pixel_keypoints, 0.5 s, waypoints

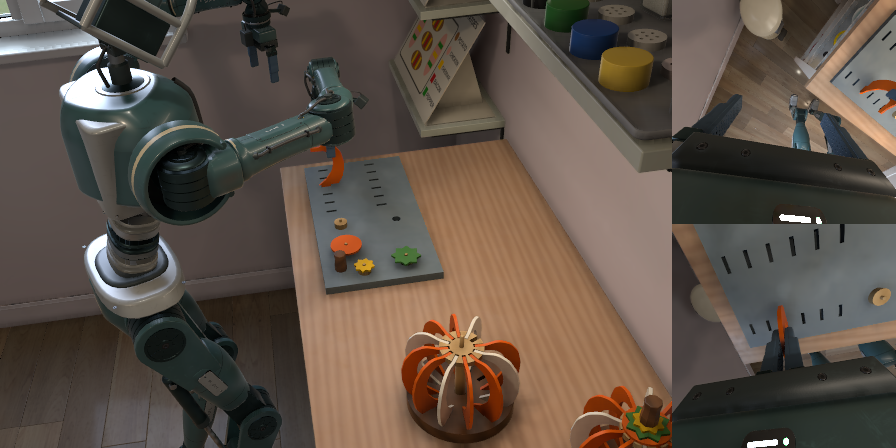R -13 -177 1814, 7 81 59, 13 58 -81, 5. L -184 -396 1915, 7 80 59, 50 48 -72, 110. Base. Camera 1902, -7 -81 -59

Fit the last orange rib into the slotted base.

R497283440500351442501357445 L422202500 B500500500
